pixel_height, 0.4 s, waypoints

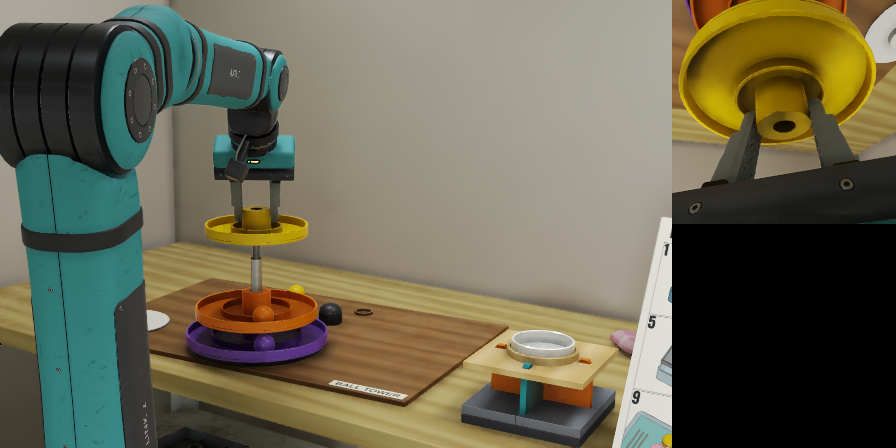R -113 297 1497, -1 89 45, -100 0 -2, 40. Camera 507, 0 21 98, 100 -1 0

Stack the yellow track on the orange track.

R255233176500500500496
